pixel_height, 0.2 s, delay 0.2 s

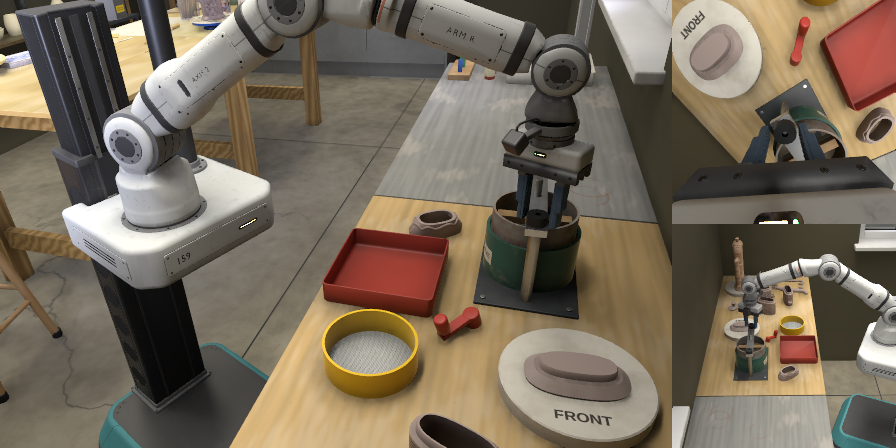R 283 423 713, 1 100 0, -71 1 71, 41. Base. Camera 594, -3 51 86, 100 6 0

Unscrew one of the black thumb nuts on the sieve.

R537213171500588500483
